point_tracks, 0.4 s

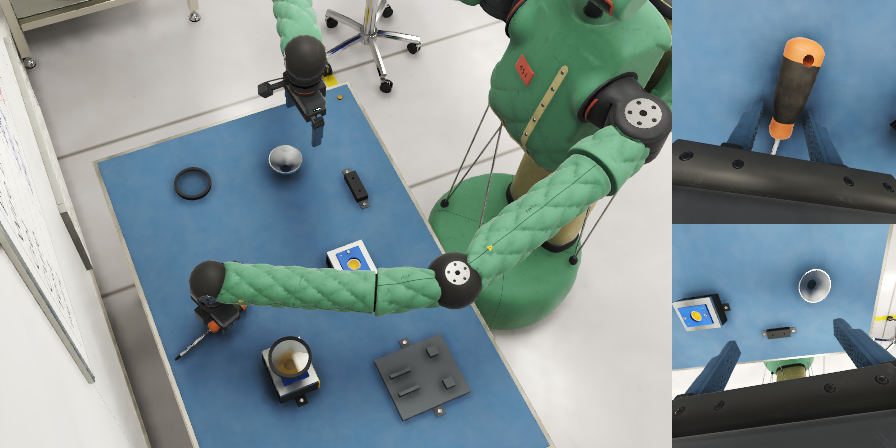R -72 -226 1818, -5 50 86, -49 -77 42, 110. L -267 223 1877, -5 50 87, 71 62 -32, 48. Base. Camera 1766, 5 -50 -87
0: (303.3, 85.2, 1.714)
1: (316.5, 141.8, 1.791)
2: (288.6, 99.6, 1.845)
10: (213.0, 298.8, 1.773)
11: (227.5, 330.9, 1.866)
12: (207.4, 311.1, 1.888)
base: (0.000, 0.000, 0.000)

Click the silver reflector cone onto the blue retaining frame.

0: (299.0, 93.1, 1.757)
1: (310.8, 146.1, 1.836)
2: (286.1, 108.3, 1.885)
10: (213.9, 292.4, 1.740)
11: (228.5, 325.3, 1.833)
12: (208.1, 305.2, 1.855)
